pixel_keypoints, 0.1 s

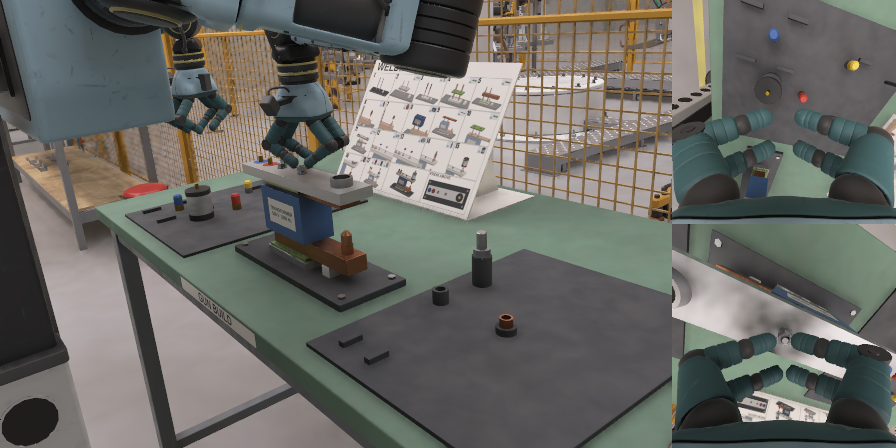R -42 -84 940, 9 94 33, -87 -9 49, 12, tips 19 -14 109, 19 14 109, -19 10 107, -19 -9 107. L -270 -177 1222, 9 94 34, 64 -31 70, 18, tips 19 17 109, 19 -17 109, -19 -16 109, -19 17 109. Base. Camera 381, -9 -94 -33

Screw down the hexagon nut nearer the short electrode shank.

R464301501482418500463417502i500501500m500504501r500496501 L356277500372366499359371502t500500500i500500500m500501499r500499500 B500500500
